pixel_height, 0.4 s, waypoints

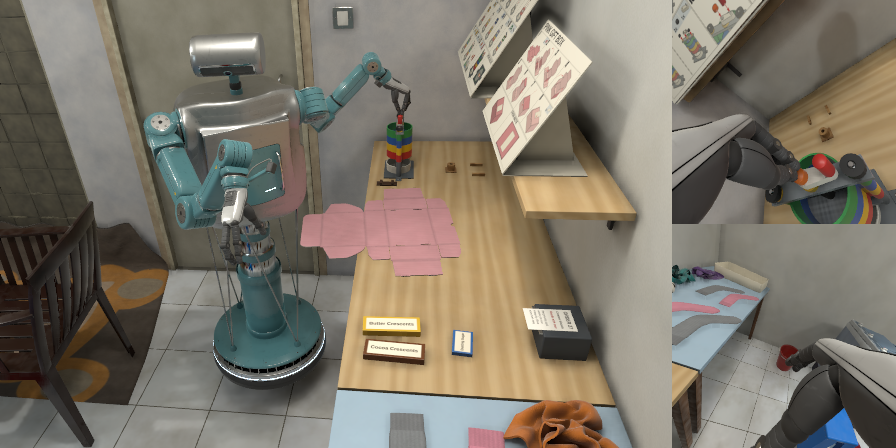R -237 704 1048, 28 95 -12, -35 -2 -93, 96, tips 15 -17 120, 21 110 123, 4 111 122. L 217 735 1989, 3 100 1, -97 3 -22, 0, tips 15 -44 125, 24 -51 126, 6 -52 125. Base. Camera 988, -2 53 85, 100 5 0

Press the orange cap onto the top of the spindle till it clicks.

R249245284499501498500t499499499i500501498m500500500 L399107266500499500500t501493498i499504499m500502499 B500500500
